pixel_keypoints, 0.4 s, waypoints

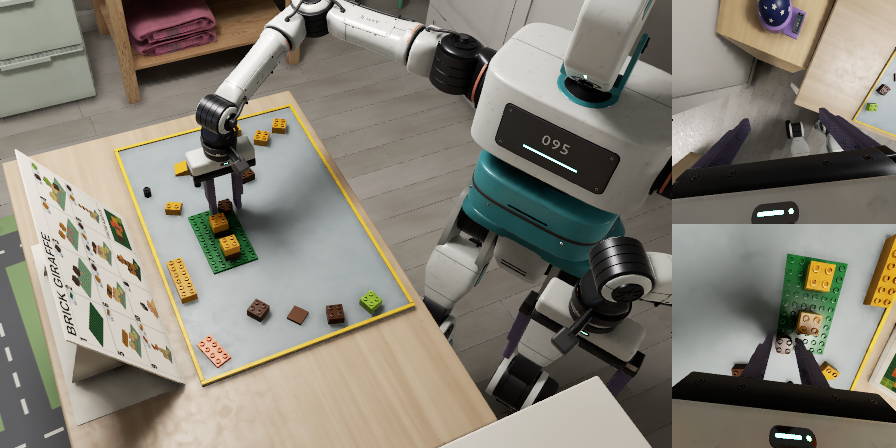R -235 -40 1519, -6 63 78, -90 31 -32, 42. L 314 216 1024, -6 63 77, -81 -48 33, 128. Base. Camera 1193, 6 -63 -77

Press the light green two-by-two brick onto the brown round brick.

R388395475406449476378462477 L743658500 B500500500
